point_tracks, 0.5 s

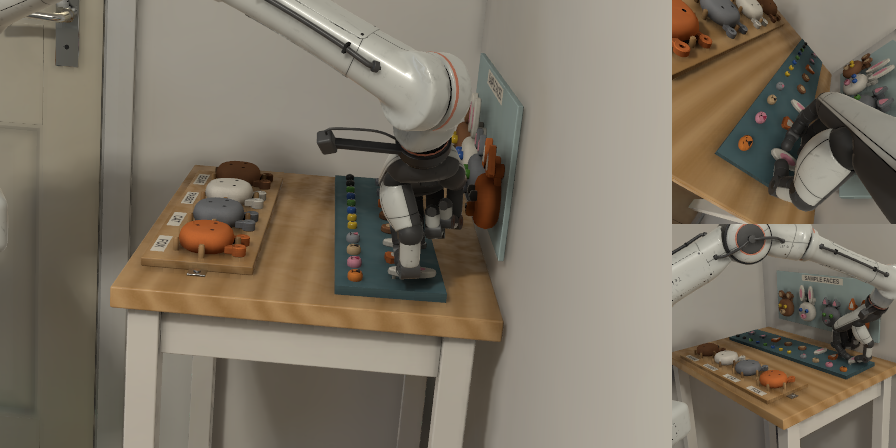R 91 64 1438, 5 96 28, 0 -28 96, 6, tips 25 45 155, 26 83 157, 9 61 96, -14 58 86, -30 57 77. Base. Camera 460, 8 -96 -28
0: (402.0, 182.0, 1.405)
1: (406.2, 275.8, 1.426)
2: (404.9, 269.4, 1.450)
3: (0.025, 0.045, 0.155)
4: (0.026, 0.083, 0.157)
5: (0.009, 0.061, 0.096)
6: (-0.014, 0.058, 0.086)
7: (-0.030, 0.057, 0.077)
base: (0.000, 0.000, 0.000)

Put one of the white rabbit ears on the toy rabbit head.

0: (391.8, 149.2, 1.417)
1: (395.9, 242.2, 1.440)
2: (395.2, 237.8, 1.459)
3: (0.025, 0.048, 0.154)
4: (0.027, 0.079, 0.155)
5: (0.009, 0.063, 0.091)
6: (-0.015, 0.060, 0.082)
7: (-0.030, 0.059, 0.074)
